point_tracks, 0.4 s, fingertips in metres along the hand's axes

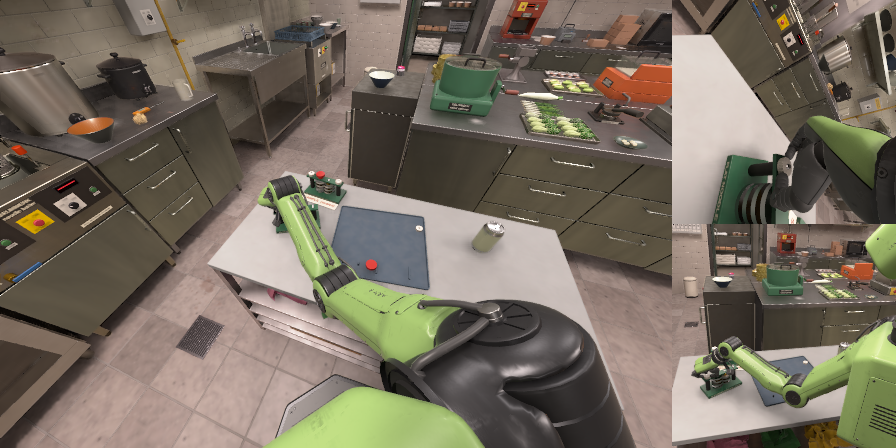R -199 -50 787, 18 28 94, -91 -30 27, 11, tips 17 28 107, 17 66 108, 6 43 74, -10 40 66. Head -28 49. Camera 633, 0 -66 -75
0: (261.7, 195.2, 0.674)
1: (282.2, 209.9, 0.783)
2: (274.7, 207.4, 0.792)
3 thumb: (0.017, 0.028, 0.107)
4 index: (0.017, 0.066, 0.108)
5 middle: (0.006, 0.043, 0.074)
6 ring: (-0.010, 0.040, 0.066)
head: (-0.495, 0.847)

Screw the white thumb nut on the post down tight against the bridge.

0: (261.9, 194.4, 0.675)
1: (280.9, 209.5, 0.785)
2: (276.2, 207.8, 0.790)
3 thumb: (0.018, 0.035, 0.103)
4 index: (0.019, 0.057, 0.104)
5 middle: (0.006, 0.044, 0.073)
6 ring: (-0.010, 0.040, 0.065)
